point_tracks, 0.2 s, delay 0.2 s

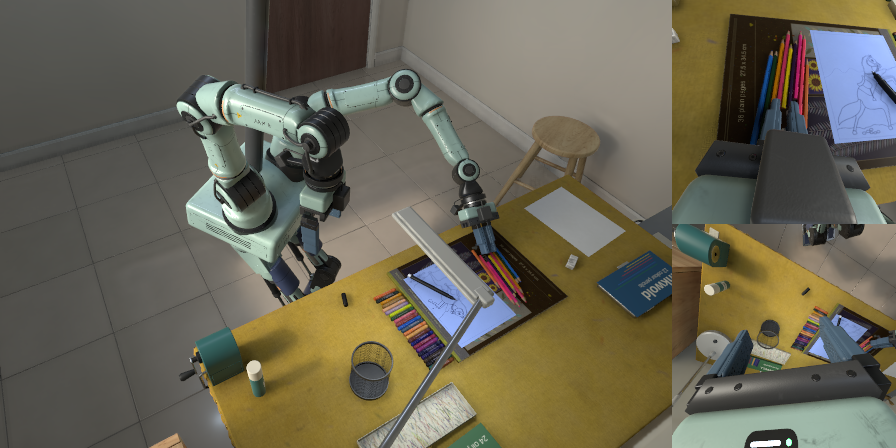R -25 8 903, -2 68 73, 40 -66 63, 94. L 425 69 1301, 26 96 -9, -94 23 -24, 13. Camera 1015, 2 -68 -73
0: (322.4, 181.0, 0.815)
1: (309.3, 247.8, 0.867)
2: (334.1, 208.4, 0.939)
10: (474.9, 206.5, 1.312)
11: (482.0, 249.1, 1.297)
12: (492.2, 246.3, 1.305)

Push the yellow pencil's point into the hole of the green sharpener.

0: (322.4, 181.1, 0.815)
1: (309.3, 247.9, 0.867)
2: (334.1, 208.4, 0.939)
10: (478.8, 212.3, 1.299)
11: (485.9, 255.5, 1.284)
12: (496.1, 252.6, 1.292)
